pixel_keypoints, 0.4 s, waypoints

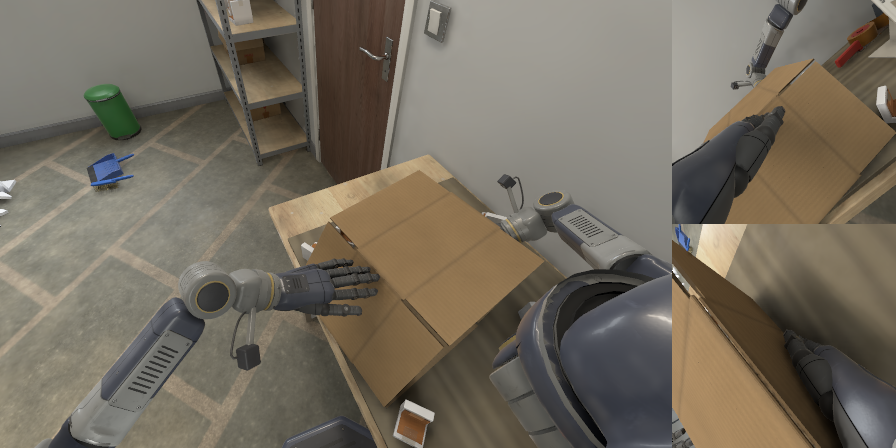R 246 71 671, -89 38 -27, -16 29 94, 27, tips 55 104 74, 27 141 101, 6 151 105, -16 142 101, -40 123 85. L -14 166 570, 29 54 79, -90 42 4, 29, tips 55 -103 75, 26 -140 101, 3 -155 100, -18 -145 97, -40 -123 85. Base. Head -20 50. Camera 679, 0 -64 -77

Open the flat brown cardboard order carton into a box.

R652517542626530515611540517t501500501i500503496m498503495r494507490l500500499 L494591591503628576517620578t500500500i501497496m504516516l500500500 B500500500 E499500
